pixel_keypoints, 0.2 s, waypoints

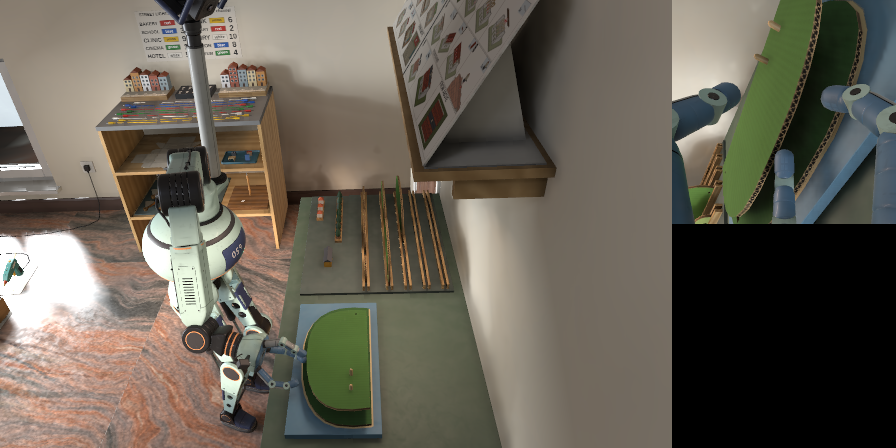R -91 342 1257, 96 28 -8, -18 78 61, 69, tips 0 -45 146, 35 21 147, -37 21 146. Base. Camera 1909, -6 -82 -57

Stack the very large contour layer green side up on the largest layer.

R411676478464682490453718493t500500500i504502500m497501500
